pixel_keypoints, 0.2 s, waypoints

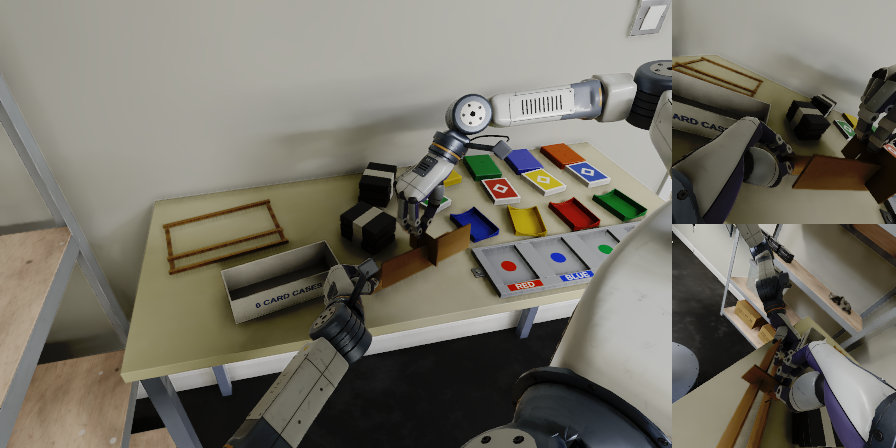R 155 10 840, 2 85 53, -86 28 -43, 0, tips 15 40 123, 24 53 125, 6 52 125, -10 42 56, -22 42 51. L 67 106 858, 64 2 76, 67 45 -58, 0, tips 15 -39 124, 24 -52 126, 7 -53 125, -10 -43 56, -22 -42 51. Base. Camera 671, -3 -78 -63

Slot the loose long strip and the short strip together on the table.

R586421503583503508575508507t503522490i497489495m499489494r500500500l501499501 L493588499539587497529577501t503483494i498509497m499507497r500501500l501500500 B500500500
